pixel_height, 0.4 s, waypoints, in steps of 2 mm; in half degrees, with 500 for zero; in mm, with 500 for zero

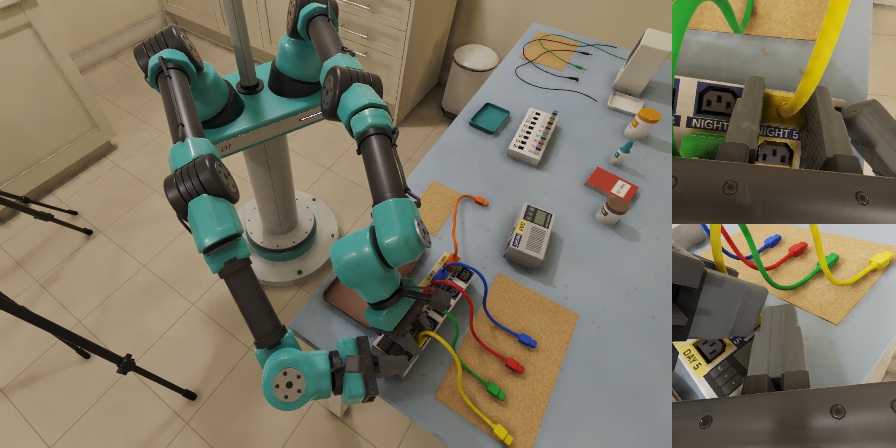R 106 668 187, 98 11 14, 14 -1 -99, 0. L 141 661 232, 54 72 -44, -64 1 -77, 29. Camera 1554, 0 81 59, 100 0 0

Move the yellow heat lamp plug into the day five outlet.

R397365433501500505501 L410326459499500500471
